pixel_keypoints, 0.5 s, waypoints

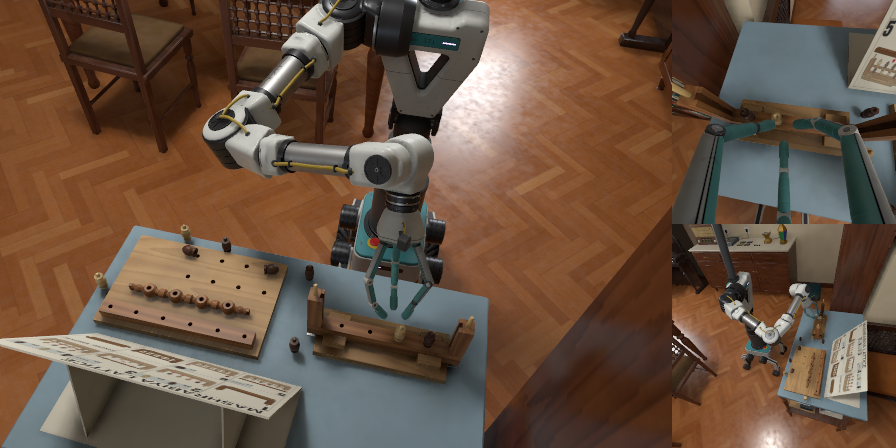R 110 162 980, -3 94 34, -84 -21 51, 31, tips 0 -22 199, 19 11 199, -19 11 199. Base. Camera 1758, 5 -63 -77

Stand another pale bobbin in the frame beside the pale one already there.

R516486550518581535496567540t500500500i500500500m500500500 B500500500
